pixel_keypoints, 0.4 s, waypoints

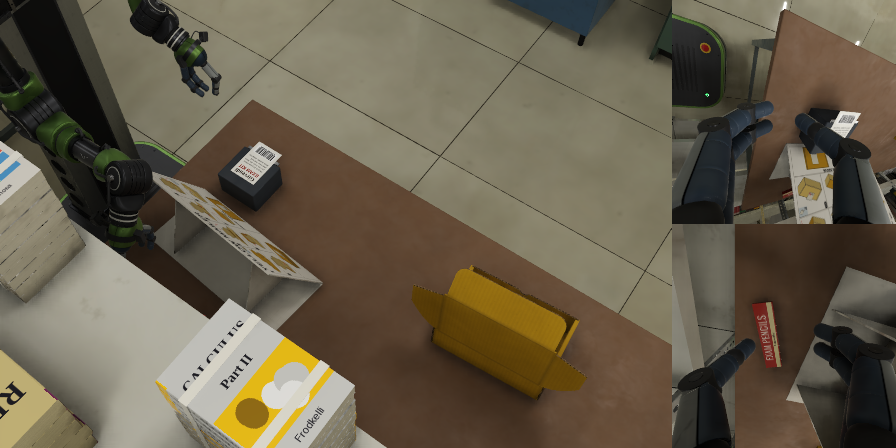R -451 77 1811, 1 53 85, 35 -80 49, 64, tips 0 -41 146, 12 40 147, -12 41 146. L -332 -350 2081, 30 66 68, 83 16 -53, 24, tips 0 21 145, 12 -20 147, -12 -20 146. Base. Camera 1730, -3 -52 -85

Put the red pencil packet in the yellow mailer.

R311572511315633511332583511t500500500i500500500m500500500 L353243500380299499365297501t500500500i500500500m500500500 B500500500
